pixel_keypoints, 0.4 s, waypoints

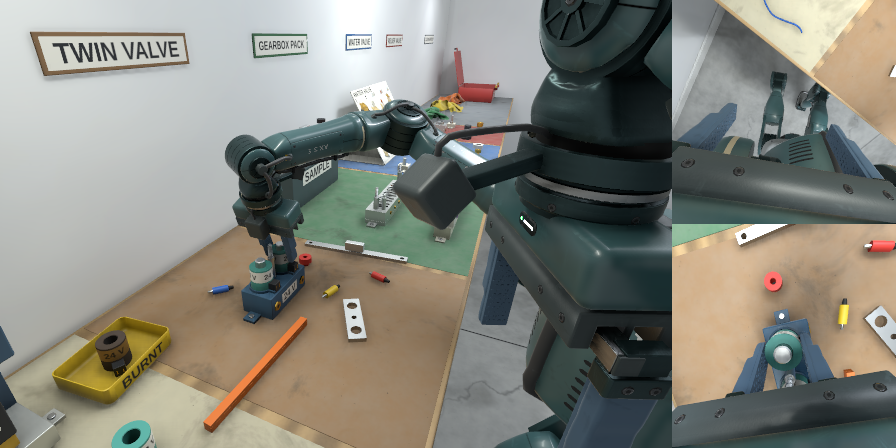R -106 53 718, 12 73 67, 91 20 -38, 40. L 125 95 245, 0 89 45, 3 -45 89, 110. Base. Camera 453, 0 -89 -45

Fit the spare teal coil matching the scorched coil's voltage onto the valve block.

R428470500432536499456545503 L744463499 B500500500
